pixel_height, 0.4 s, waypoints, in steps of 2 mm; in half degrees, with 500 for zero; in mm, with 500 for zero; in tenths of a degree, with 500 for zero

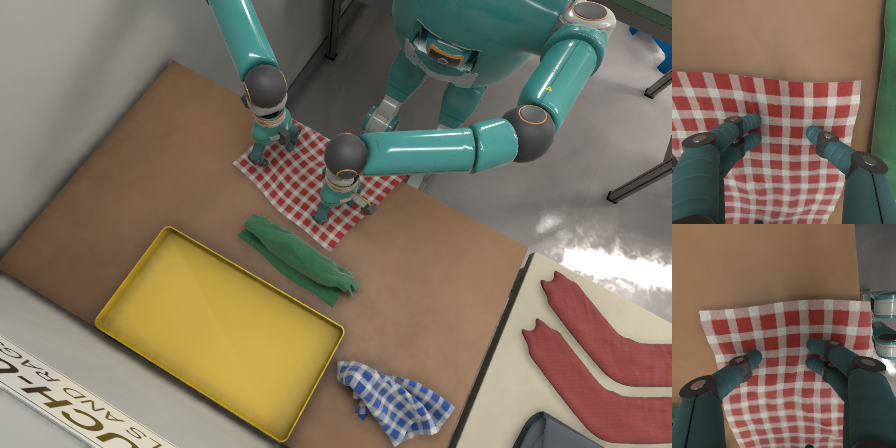R -79 852 452, 0 100 0, 69 0 72, 48, tips 0 -33 145, 12 32 147, -12 32 146. L 57 852 323, 0 100 -1, -69 -1 -72, 49, tips 0 33 145, 12 -33 147, -12 -33 147. Base. Camera 1669, 6 95 32, 100 -7 0

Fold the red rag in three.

R271162408500484500501t500500500i500498500m500500500 L339211407500485499501t500500500i500499501m500498501 B500500500
